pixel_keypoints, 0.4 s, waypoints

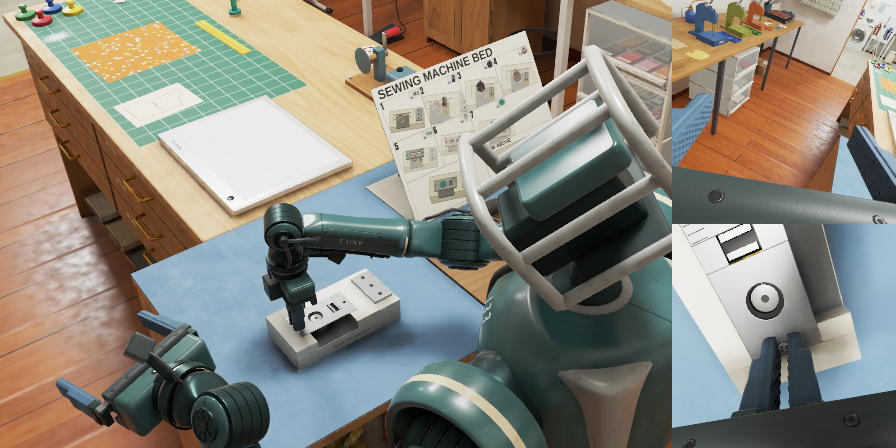R -69 170 1478, 8 79 61, 42 52 -74, 8. L -259 149 960, -75 -20 64, 62 -56 55, 110. Base. Camera 1082, -8 -79 -60

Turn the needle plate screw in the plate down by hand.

R453565500455632503465652497 L339743500 B500500500
